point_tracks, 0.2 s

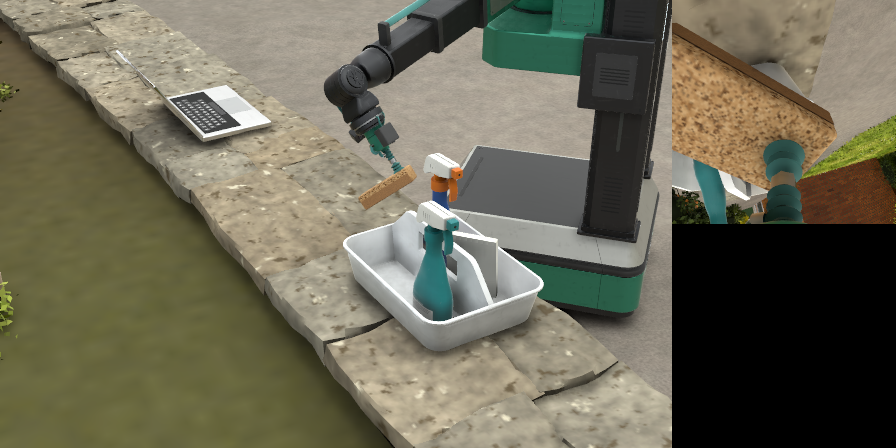R 122 -101 1871, 53 84 5, 73 -49 49, 0. Camera 984, -3 -87 -50
0: (365.0, 117.3, 1.865)
1: (394.7, 172.7, 1.866)
2: (401.9, 167.9, 1.875)

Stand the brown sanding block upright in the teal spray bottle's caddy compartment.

0: (355.3, 117.3, 1.855)
1: (388.8, 170.3, 1.841)
2: (396.5, 165.1, 1.849)
